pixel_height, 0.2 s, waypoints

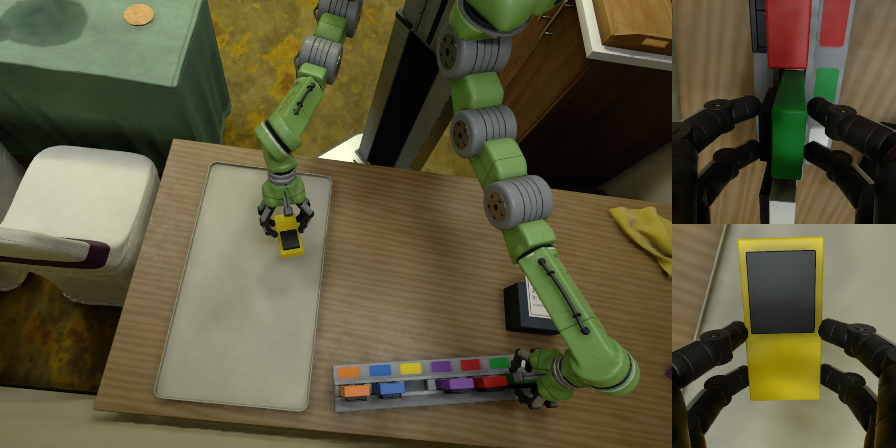R -32 884 349, 6 93 -36, -98 -2 -22, 46, tips 18 -31 146, 18 31 146, -18 31 146, -18 -31 146. L 498 873 4, 2 100 -9, -6 9 99, 30, tips 18 23 146, 18 -24 146, -18 -24 146, -18 23 146. Base. Camera 981, 9 92 37, 100 -10 0

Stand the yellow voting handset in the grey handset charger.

R276209113482458508485t500522493i500468488m500468489r500532489 L526379117499500501514t500507500i500493500m500493500r500507500 B500500500
